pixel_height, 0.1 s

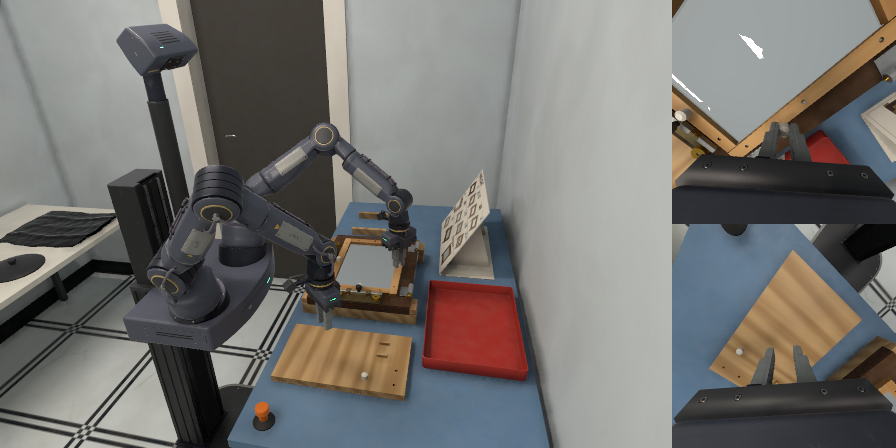R -71 755 930, 0 100 0, -51 0 86, 26. L 169 786 1257, 0 100 0, 86 0 51, 16. Base. Camera 907, -2 45 89, 100 5 0

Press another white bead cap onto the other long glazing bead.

R324320153 L398255123500500500491 B500500500
